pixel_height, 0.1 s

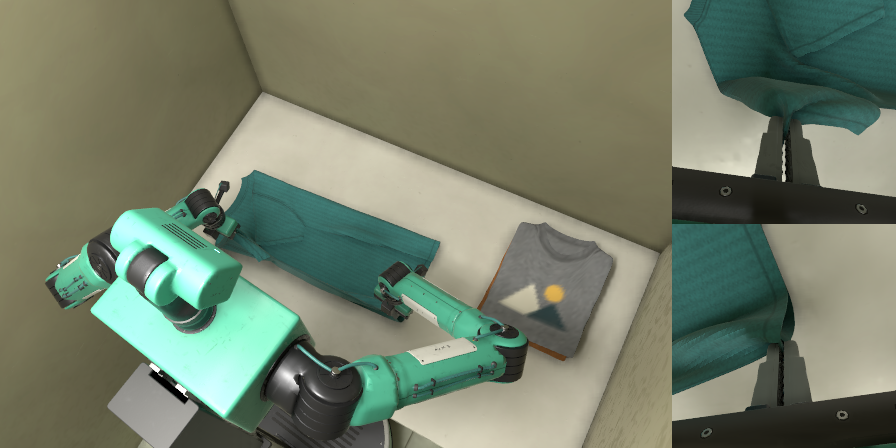R -59 1697 535, -7 99 -10, 78 -1 -63, 2. L -522 1605 761, 4 100 7, 87 0 -50, 4. Base. Camera 1792, -12 89 43, 99 13 0

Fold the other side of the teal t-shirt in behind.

R396308092496497504503 L232228183497500502502 B500500500
